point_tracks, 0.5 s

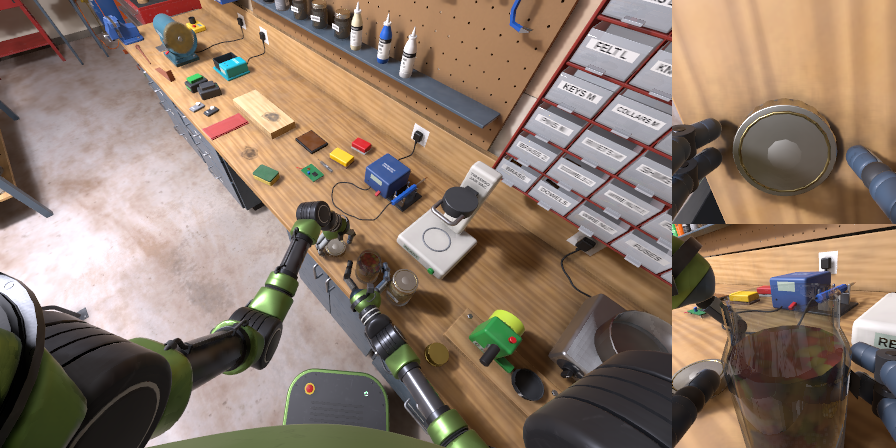R 100 136 867, 13 -75 65, 99 11 -7, 92, tips 0 -55 145, 12 54 147, -12 54 147. L -2 77 962, -2 56 83, 92 -31 23, 89, tips 0 54 146, 12 -52 147, -12 -52 147. Camera 866, 0 -55 -84
0: (364.3, 301.1, 0.788)
1: (348.8, 263.7, 0.870)
2: (384.1, 267.9, 0.863)
3: (0.000, -0.055, 0.145)
4: (0.012, 0.054, 0.147)
5: (-0.012, 0.054, 0.147)
10: (335.3, 226.0, 0.863)
11: (348.6, 239.8, 0.975)
12: (320.0, 249.9, 0.950)
13: (0.000, 0.054, 0.146)
14: (0.012, -0.052, 0.147)
15: (-0.012, -0.052, 0.147)

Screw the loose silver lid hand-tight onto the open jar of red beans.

0: (364.1, 300.6, 0.789)
1: (348.7, 263.3, 0.871)
2: (384.1, 267.6, 0.864)
4: (0.012, 0.055, 0.146)
5: (-0.012, 0.055, 0.146)
10: (335.4, 226.3, 0.864)
11: (348.7, 240.0, 0.976)
12: (320.1, 250.1, 0.951)
14: (0.012, -0.053, 0.147)
15: (-0.012, -0.053, 0.147)
